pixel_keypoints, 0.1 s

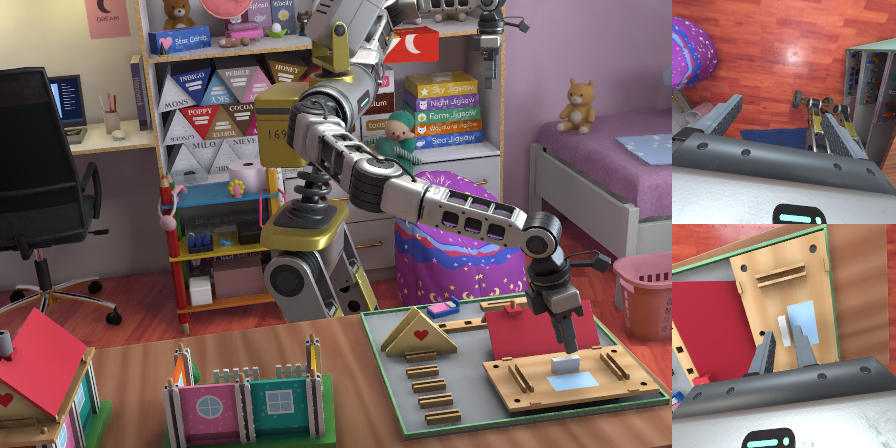R 394 200 1398, 31 87 38, 14 35 -93, 26. L 410 -383 2166, 6 93 36, -24 37 -90, 110. Base. Camera 1608, -6 -93 -36

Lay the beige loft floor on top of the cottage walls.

R713588502723667502734686502 L653215500 B500500500
